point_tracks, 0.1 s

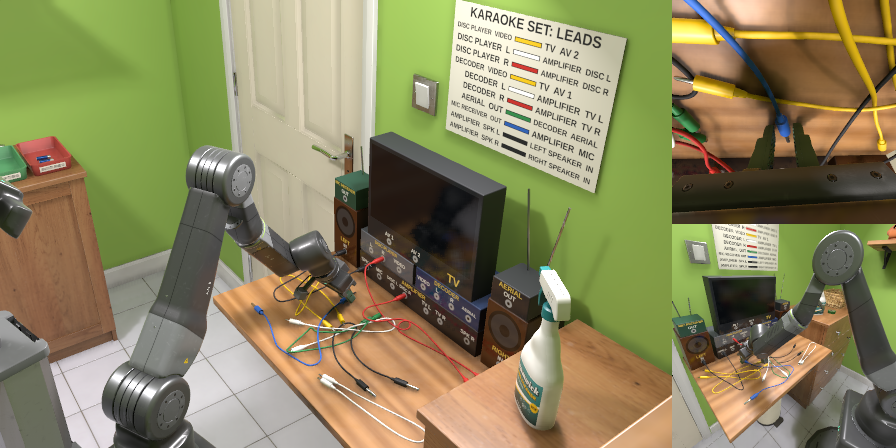R 27 184 1706, 38 55 74, -70 -36 62, 21. Base. Camera 1822, -1 -87 -49
0: (327.2, 271.2, 1.618)
1: (351.1, 297.9, 1.694)
2: (340.0, 291.2, 1.719)
base: (0.000, 0.000, 0.000)

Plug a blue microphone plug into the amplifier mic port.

0: (326.4, 273.7, 1.611)
1: (349.8, 299.0, 1.691)
2: (337.9, 292.7, 1.715)
